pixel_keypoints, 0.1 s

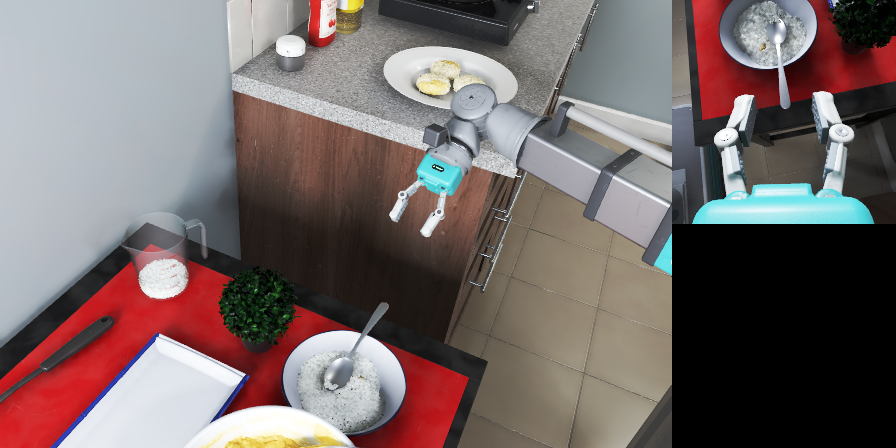R 110 -4 886, -52 84 -17, -81 -42 40, 40. Camera 766, 7 -76 -65

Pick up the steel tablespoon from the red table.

R611416521589528519555502519
